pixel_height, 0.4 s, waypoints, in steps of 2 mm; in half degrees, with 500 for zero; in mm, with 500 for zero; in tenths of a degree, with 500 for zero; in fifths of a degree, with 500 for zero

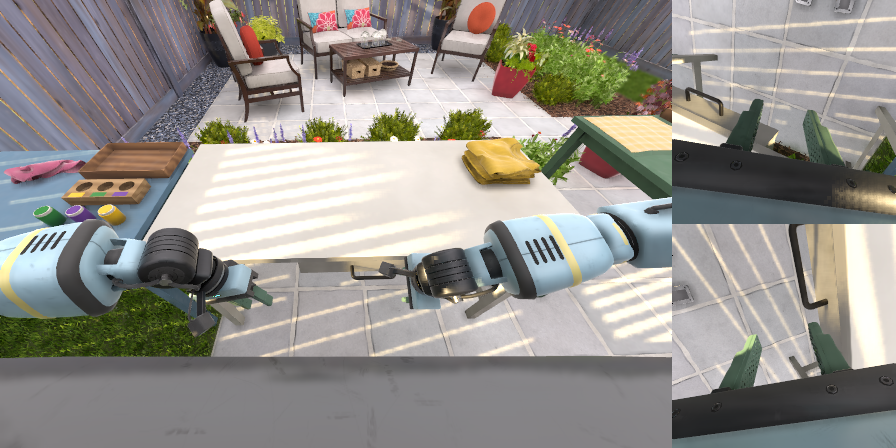R 175 546 235, -6 95 30, -1 -30 95, 54. L -174 499 179, 38 93 1, -93 38 0, 46. Base. Head 0 52. Camera 1360, 0 78 62, 100 0 0

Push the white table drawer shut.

R436290426486500502506 L256300431500500500500 E501500
